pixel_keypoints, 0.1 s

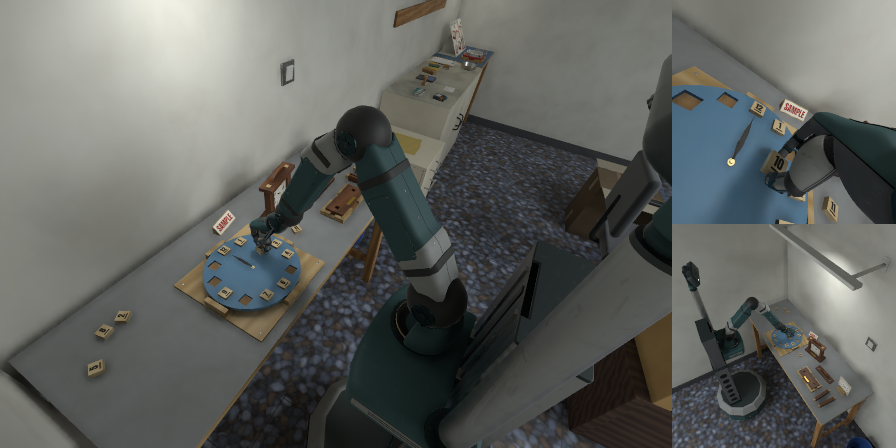R -238 72 1023, -11 75 65, -71 -52 47, 16, tips 15 24 124, 15 65 126, 7 45 63. Base. Camera 847, 9 -73 -68

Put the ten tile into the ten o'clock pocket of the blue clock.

R404504462409549468404545460t501510498i501491498m500500500 B500500500
